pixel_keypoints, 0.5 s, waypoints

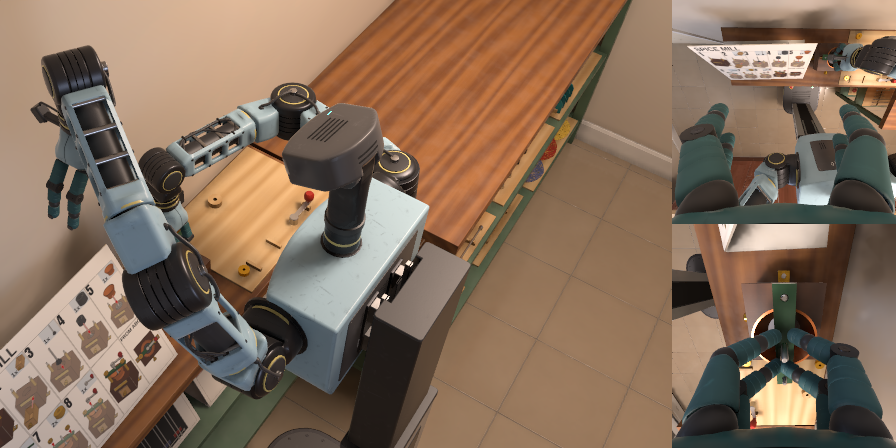R -346 43 1782, -10 65 76, -85 -44 27, 5, tips 18 -10 128, 19 11 130, -19 2 126, -19 -8 128. L -365 -53 1308, -9 65 76, 51 -62 59, 112, tips 19 66 131, 19 -66 131, -19 -66 131, -19 66 131. Base. Camera 1572, 9 -65 -76

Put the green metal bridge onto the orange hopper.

R330475502336536503329530502t500516492i500472482m500482488r500524485 L249360500287408500228486500
